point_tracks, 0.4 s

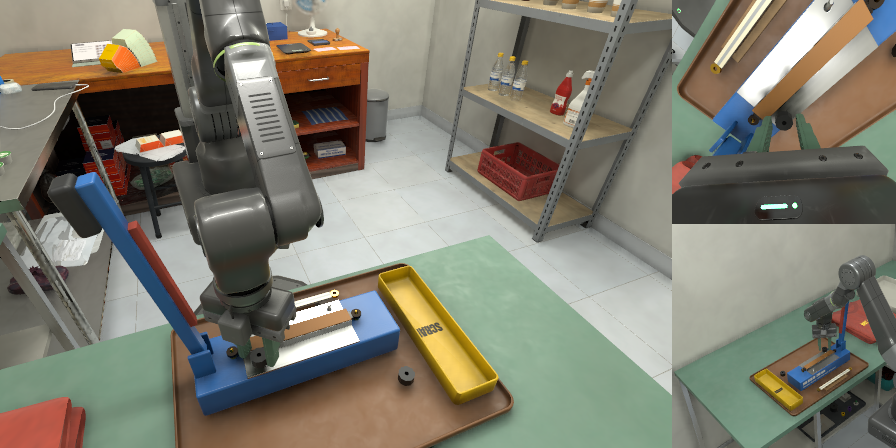R -111 183 554, 1 80 60, 95 19 -26, 34. Base. Camera 573, -1 -80 -59
0: (245.2, 292.9, 0.482)
1: (241.0, 345.8, 0.561)
2: (274.5, 356.0, 0.547)
base: (0.000, 0.000, 0.000)

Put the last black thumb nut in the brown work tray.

0: (245.0, 292.6, 0.482)
1: (253.0, 336.8, 0.574)
2: (262.2, 366.3, 0.534)
